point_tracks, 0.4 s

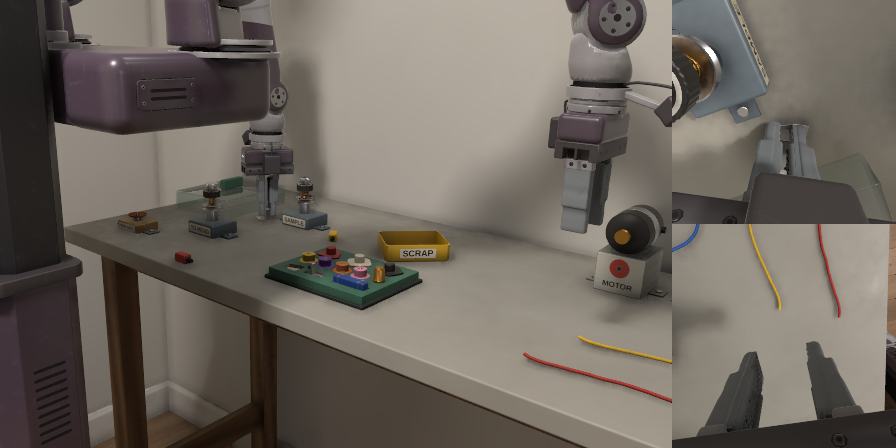R 290 -8 786, -2 96 27, -65 19 -74, 40. L -138 -31 1342, -3 96 26, -94 6 -32, 9. Base. Camera 356, 2 -96 -27
0: (594.7, 113.4, 0.754)
1: (591.2, 211.8, 0.808)
2: (572.0, 221.2, 0.764)
10: (266.3, 148.1, 1.311)
11: (259.0, 208.0, 1.337)
12: (273.1, 207.3, 1.347)
base: (0.000, 0.000, 0.000)

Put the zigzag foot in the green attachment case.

0: (594.5, 113.2, 0.754)
1: (591.0, 211.7, 0.808)
2: (571.9, 221.0, 0.764)
10: (268.0, 121.3, 1.260)
11: (263.2, 184.2, 1.287)
12: (272.5, 183.3, 1.297)
